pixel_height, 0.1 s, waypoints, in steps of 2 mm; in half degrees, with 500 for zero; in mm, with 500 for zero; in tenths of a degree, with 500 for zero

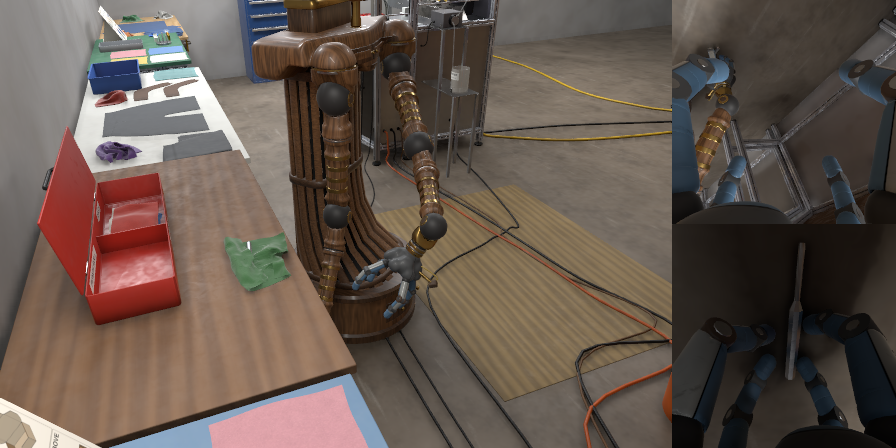R -103 1577 1463, 0 100 0, 87 0 -49, 44, tips 0 -28 179, 42 1 183, 0 36 181, -27 0 179. L 105 1005 1254, -58 81 -12, 23 2 -97, 160, tips 0 89 179, 90 0 179, 0 -90 179, -90 0 179. Base. Camera 1599, -2 51 86, 100 3 0

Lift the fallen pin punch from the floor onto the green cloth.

R325371010500500500495t500498500i488499497m500493497r499500500 L379293297501500499499t500501500i501500499m500500500r500500499 B500500500
